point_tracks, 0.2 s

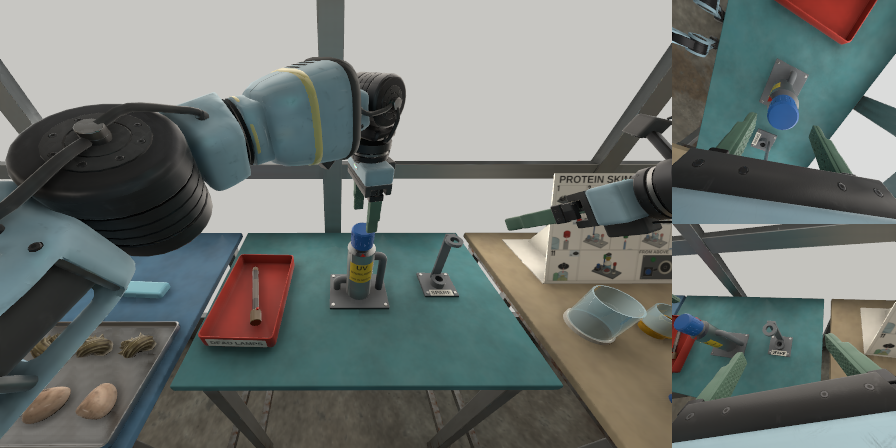R 352 -12 385, -22 19 96, 95 -19 26, 110. L 59 -20 461, 1 80 60, -22 -59 78, 74. Base. Head 2 36. Camera 505, 0 -81 -59
0: (649.2, 193.6, 0.270)
1: (511.9, 223.0, 0.368)
2: (565.9, 209.1, 0.401)
10: (368.3, 156.4, 0.389)
11: (357.1, 201.7, 0.498)
12: (371.7, 227.1, 0.424)
base: (0.000, 0.000, 0.000)
head: (0.028, 0.628)

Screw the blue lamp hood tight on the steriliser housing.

0: (649.0, 193.6, 0.270)
1: (511.8, 223.0, 0.368)
2: (565.8, 209.1, 0.402)
10: (368.5, 156.3, 0.389)
11: (356.5, 201.7, 0.498)
12: (371.6, 226.9, 0.425)
